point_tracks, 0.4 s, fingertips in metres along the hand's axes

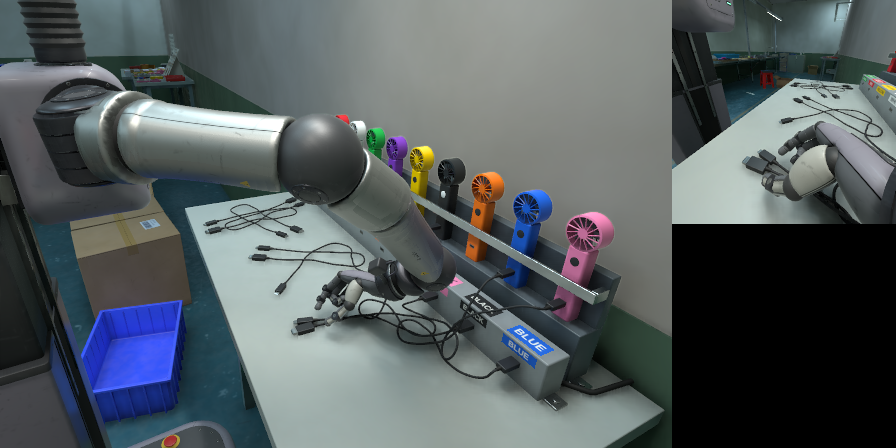R -19 150 702, -67 74 3, -41 -41 82, 18, tips 12 18 104, 12 61 105, 6 36 62, -8 34 55. Base. Camera 1269, 1 -90 -43
0: (371.4, 259.3, 0.698)
1: (328.3, 317.6, 0.686)
2: (319.7, 304.6, 0.717)
3 thumb: (0.012, 0.018, 0.104)
4 index: (0.012, 0.061, 0.105)
5 middle: (0.006, 0.036, 0.062)
6 ring: (-0.008, 0.034, 0.055)
base: (0.000, 0.000, 0.000)

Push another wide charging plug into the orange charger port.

0: (366.1, 260.2, 0.691)
1: (324.2, 320.3, 0.681)
2: (315.6, 307.1, 0.712)
4 index: (0.012, 0.062, 0.105)
5 middle: (0.006, 0.037, 0.062)
